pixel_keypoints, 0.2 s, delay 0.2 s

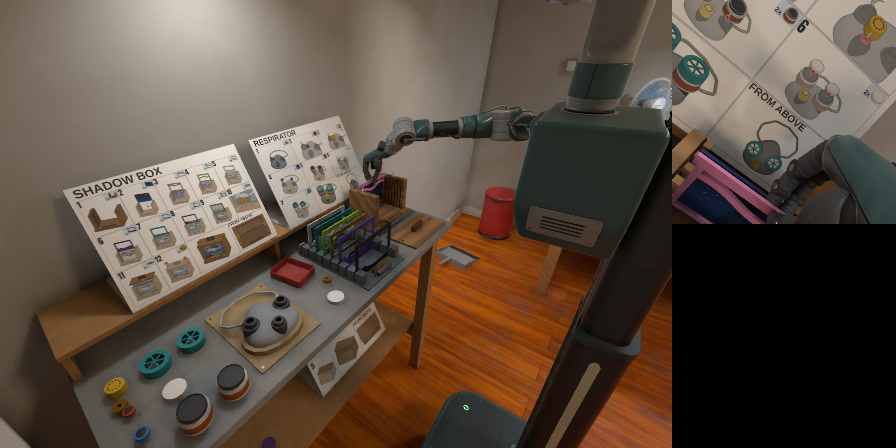R 136 -167 1196, 1 84 54, -76 -34 55, 0, tips 15 41 125, 24 55 125, 7 54 126, -10 43 56, -22 42 51. Base. Camera 1447, -4 -87 -50

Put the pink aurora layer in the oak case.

R537386500538434498532431503t500496500i500504500m500504500r500500500l500500500 B500500500
